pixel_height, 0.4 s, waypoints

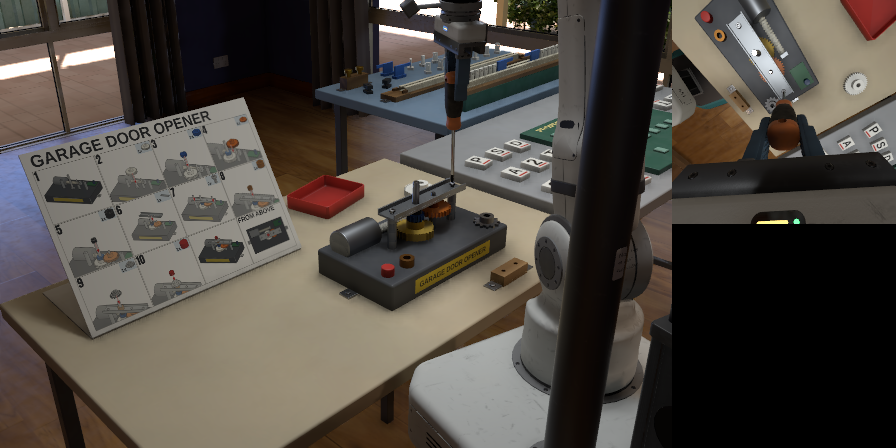R 197 350 1229, 0 100 1, -24 -1 97, 31. Base. Camera 645, -1 44 90, 100 3 0

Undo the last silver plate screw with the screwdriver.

R455093288500527500491
